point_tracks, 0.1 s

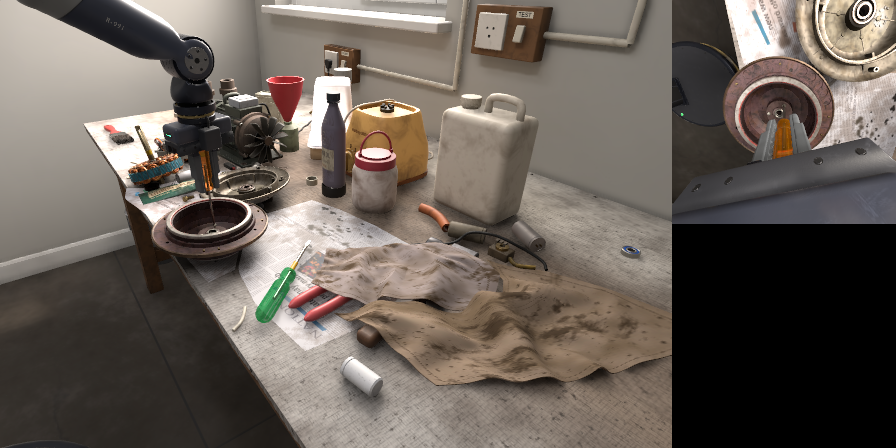R -242 -76 817, 1 87 49, 67 -37 65, 19. Base. Camera 461, 0 -87 -49
0: (196.1, 119.5, 0.759)
1: (197.3, 185.8, 0.805)
2: (215.2, 179.4, 0.830)
base: (0.000, 0.000, 0.000)

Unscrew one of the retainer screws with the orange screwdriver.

0: (196.2, 121.6, 0.760)
1: (203.9, 186.5, 0.811)
2: (208.8, 182.1, 0.828)
base: (0.000, 0.000, 0.001)
